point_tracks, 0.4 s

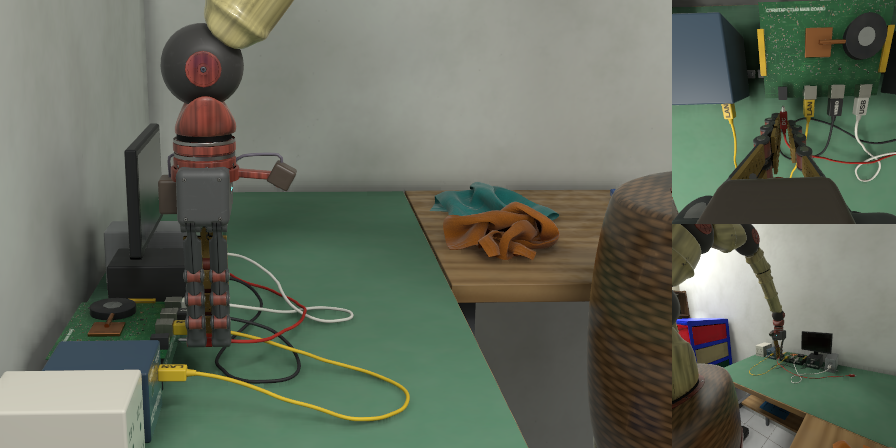R -136 109 1032, -1 97 26, -6 -26 96, 10. Base. Camera 432, 0 -97 -26
0: (205.5, 216.5, 1.001)
1: (207.6, 330.0, 1.017)
2: (209.6, 319.8, 1.046)
base: (0.000, 0.000, 0.000)

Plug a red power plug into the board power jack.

0: (194.0, 217.3, 1.000)
1: (197.7, 329.1, 1.021)
2: (199.3, 322.4, 1.040)
